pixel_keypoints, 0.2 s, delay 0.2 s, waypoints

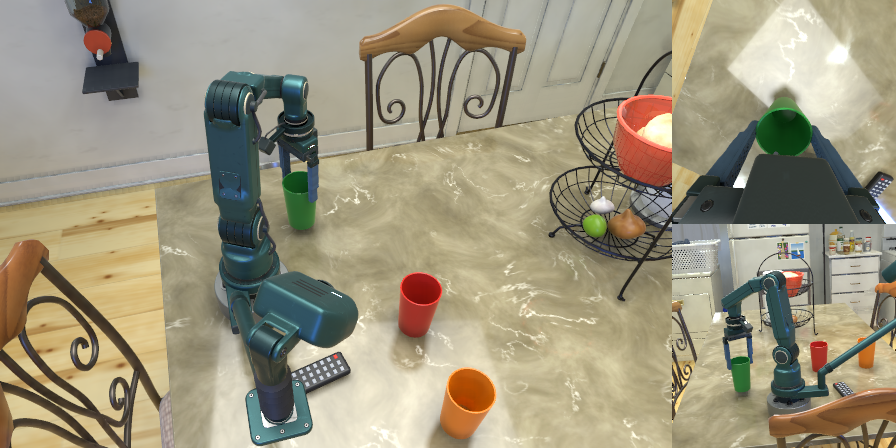R -77 -80 1081, -1 69 72, 69 52 -50, 73. Camera 1633, 1 -70 -71

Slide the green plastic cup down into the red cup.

R485356403475414416497453407
